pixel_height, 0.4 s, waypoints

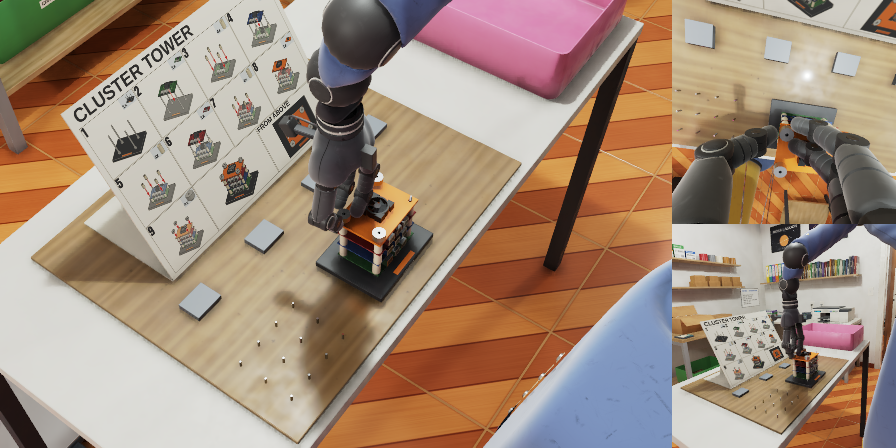R 8 952 781, 2 100 3, 49 -4 87, 15, tips 0 -20 177, 15 18 178, -15 17 177. Camera 1088, 0 78 62, 100 0 0

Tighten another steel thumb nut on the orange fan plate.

R341210134500500500485t500508500i500493500m500494501
